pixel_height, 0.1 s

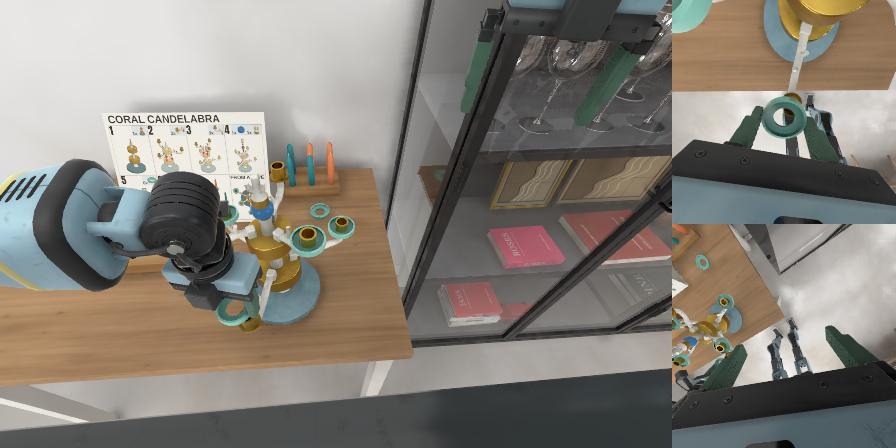R 209 166 318, 1 100 0, 97 -1 -25, 110. L -162 443 215, 0 100 0, 98 0 -17, 57. Base. Camera 668, 0 75 66, 100 0 0

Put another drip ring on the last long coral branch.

R524104502 L242308214500501499493 B500500500
